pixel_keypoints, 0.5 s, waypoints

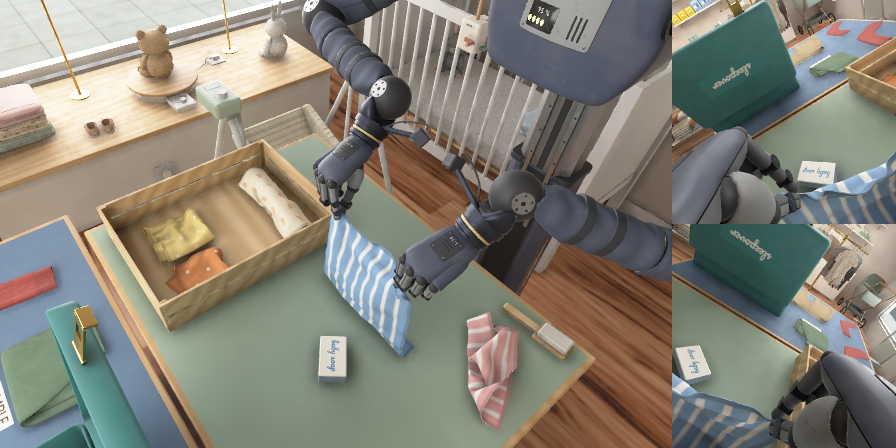R 4 -21 858, -7 80 60, -80 31 -51, 0, tips 14 38 125, 17 50 125, 6 45 63, -10 43 56, -22 41 51. L 111 96 759, -25 59 77, 81 -30 50, 0, tips 16 -39 125, 21 -53 126, 6 -45 63, -10 -43 56, -22 -42 51. Base. Camera 1604, 3 -69 -72

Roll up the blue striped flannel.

R517402528517482528509487529t503519493i503483493m500500500r500500500l500500500 L605528531581582530573589531t500482493i498517493m500501500r499500499l501501501 B500500500
